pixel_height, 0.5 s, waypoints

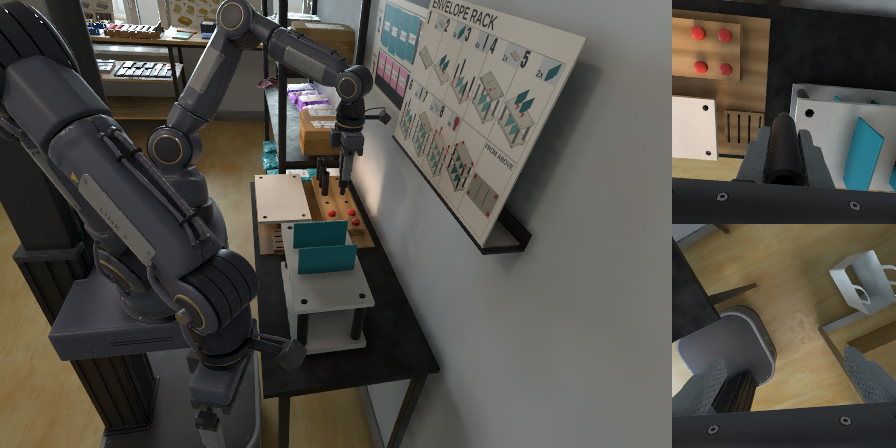R -100 531 287, 0 100 0, -14 0 -99, 110. L 64 470 869, 0 100 0, 21 0 -98, 24. Base. Camera 772, 5 59 81, 100 -9 0

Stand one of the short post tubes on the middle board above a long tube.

R232400241 L356184360500500500476 B500500500
